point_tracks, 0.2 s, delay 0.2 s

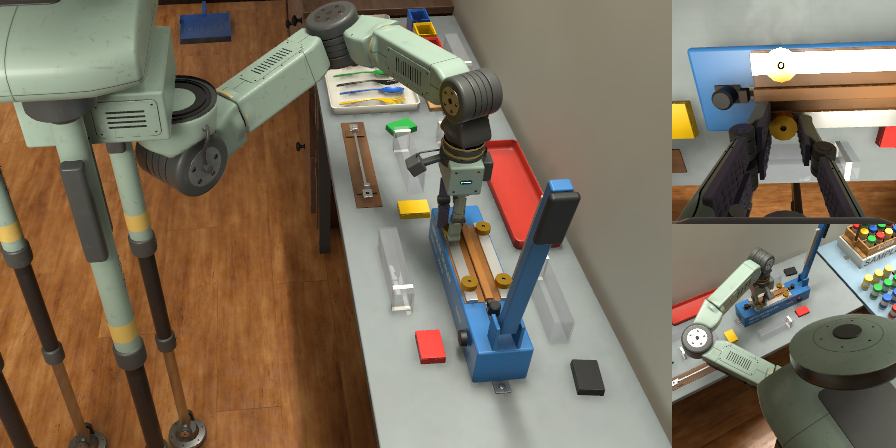R 192 1 1252, -1 76 65, 7 65 -75, 24. Base. Camera 921, 1 -76 -66
0: (459.6, 164.9, 1.174)
1: (448.8, 215.0, 1.269)
2: (453.8, 232.4, 1.235)
base: (0.000, 0.000, 0.000)

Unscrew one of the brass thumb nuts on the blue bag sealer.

0: (459.6, 165.0, 1.174)
1: (449.3, 217.0, 1.265)
2: (453.4, 230.5, 1.239)
